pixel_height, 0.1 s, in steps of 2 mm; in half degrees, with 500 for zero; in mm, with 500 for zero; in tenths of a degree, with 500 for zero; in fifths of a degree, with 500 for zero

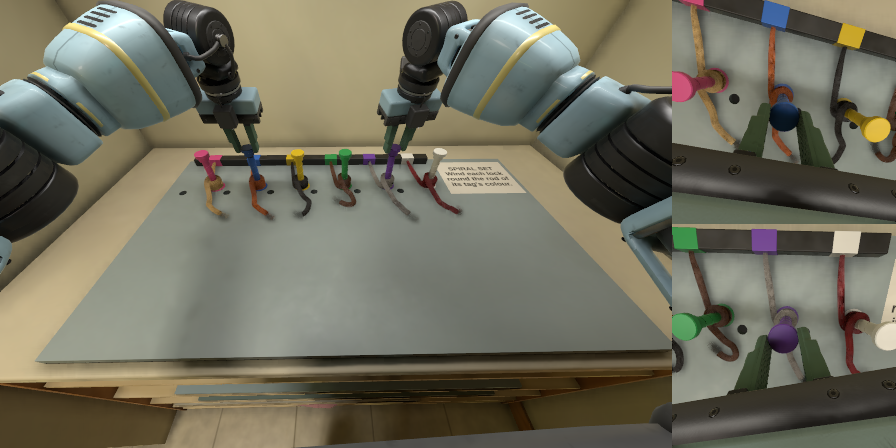R 138 257 488, -5 98 20, 96 0 27, 30. L -207 257 485, -1 98 20, 100 1 2, 30. Base. Head -3 47. Camera 1195, 0 73 68, 100 0 0

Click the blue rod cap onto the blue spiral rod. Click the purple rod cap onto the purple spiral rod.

R394146467500500500470 L246146467500500500470 E500499
